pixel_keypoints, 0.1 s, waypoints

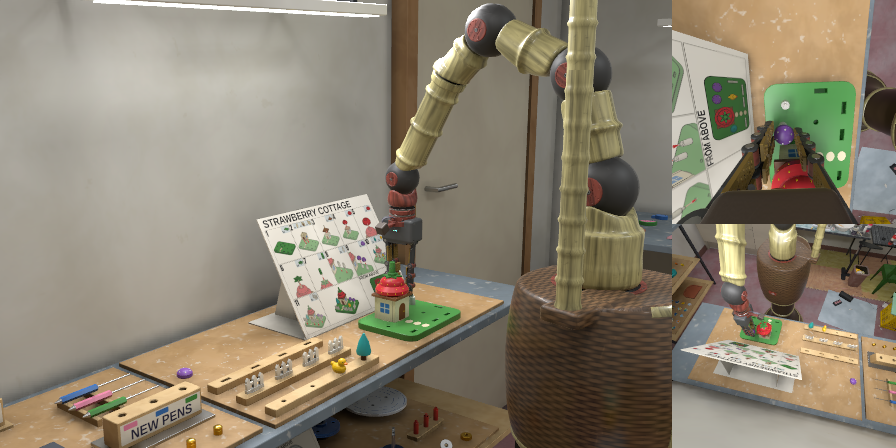R 163 157 1906, 1 98 22, 78 13 -61, 31. Base. Camera 645, -1 -98 -21

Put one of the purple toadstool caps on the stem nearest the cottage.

R564527501556594500571598502 B500499500
